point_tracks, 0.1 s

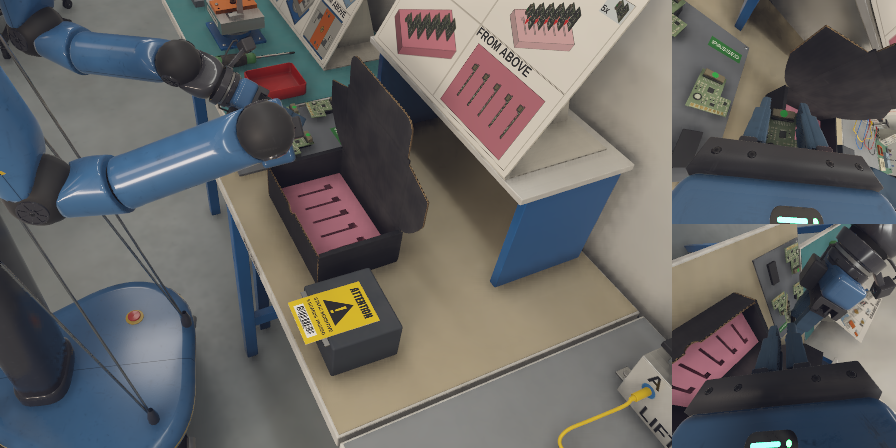R -99 -147 1002, -3 -12 99, -24 -96 -12, 12. L -78 -185 1097, 83 39 39, 36 15 -92, 37. Base. Camera 794, 4 -69 -72
0: (270.5, 132.4, 0.883)
1: (278.3, 144.2, 1.004)
2: (273.4, 125.5, 1.000)
10: (232.8, 91.0, 1.049)
11: (296.8, 122.0, 1.070)
12: (287.6, 122.0, 1.123)
base: (0.000, 0.000, 0.000)

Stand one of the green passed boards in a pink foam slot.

10: (237.0, 92.9, 1.046)
11: (301.2, 122.7, 1.063)
12: (293.8, 125.1, 1.108)
